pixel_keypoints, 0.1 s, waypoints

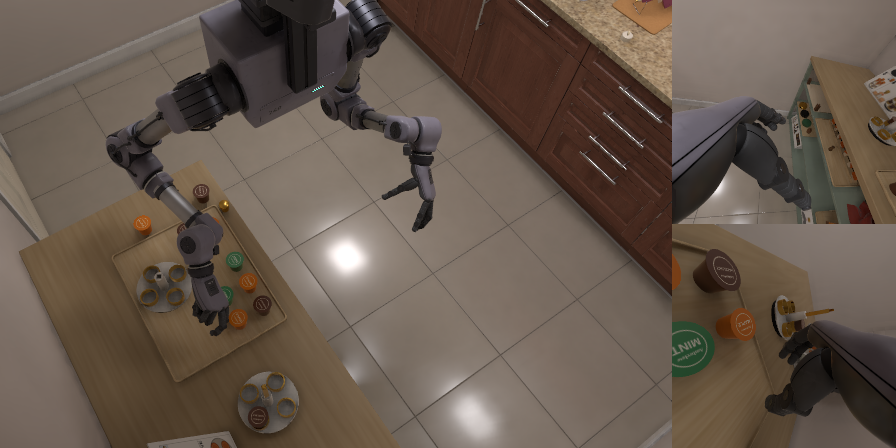R -337 252 1594, -39 78 49, 76 57 -31, 57, tips 15 11 124, 24 83 125, 5 83 125, -11 40 66, -27 38 59. L 175 -33 1644, -62 68 40, -69 -71 12, 96, tips 15 12 123, 26 -105 124, 5 -106 125, -16 -106 122, -40 -102 103. Base. Camera 1614, 2 -50 -87

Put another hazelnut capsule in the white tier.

R384593500361631500380656501t500500500i500500500m500501500r500500500l500500500 L594433500549457500579503500 B517526475
